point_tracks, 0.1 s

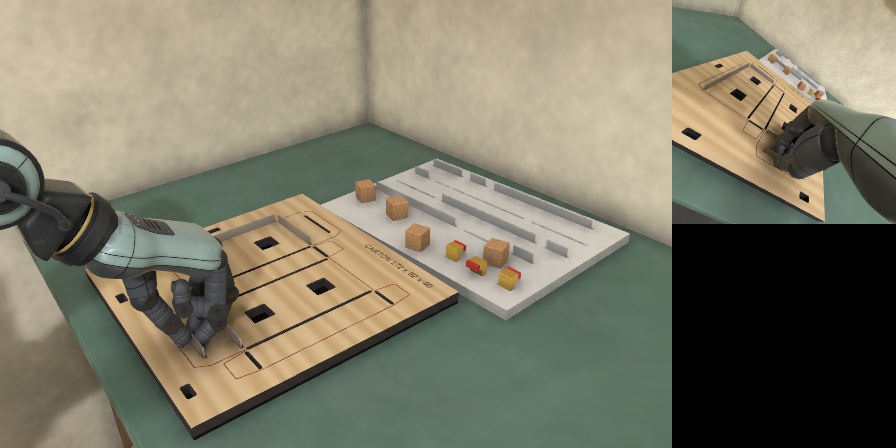R -155 110 668, 9 86 51, 83 -35 43, 0, tips 20 47 149, 31 65 150, 8 66 150, -13 51 68. Base. Camera 447, -5 -87 -48
0: (162.2, 230.2, 0.607)
1: (179.8, 330.4, 0.664)
2: (197.4, 322.5, 0.672)
3: (0.020, 0.047, 0.149)
4: (0.031, 0.065, 0.150)
5: (0.008, 0.066, 0.150)
6: (-0.013, 0.051, 0.068)
base: (0.000, 0.000, 0.000)

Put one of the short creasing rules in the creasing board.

0: (162.3, 231.5, 0.607)
1: (179.8, 331.6, 0.664)
2: (197.4, 323.7, 0.673)
3: (0.020, 0.046, 0.149)
5: (0.008, 0.066, 0.149)
